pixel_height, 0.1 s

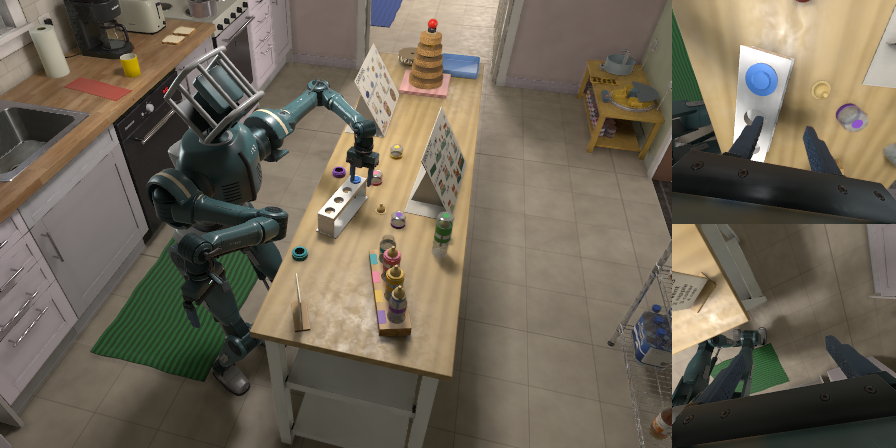R -329 1044 833, 0 100 -1, -42 -1 -91, 110. L 91 1155 1512, -5 99 -11, 90 -1 -45, 56. Base. Camera 1297, 0 67 74, 100 0 0

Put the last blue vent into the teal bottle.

R209305254 L356174138498498502500 B500500500
